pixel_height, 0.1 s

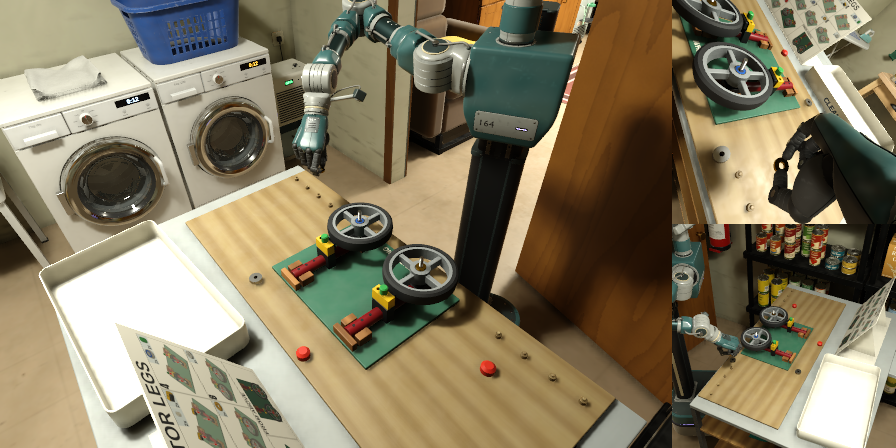R -69 585 915, 0 100 0, -25 0 -97, 6, tips 18 31 107, 18 60 108, 7 44 63, -10 42 57, -22 41 52. Base. Camera 703, -3 64 77, 100 5 0

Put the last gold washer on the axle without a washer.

R327177129500486499494t500504497i502492496m500500500r500500500l500501499 B500500500
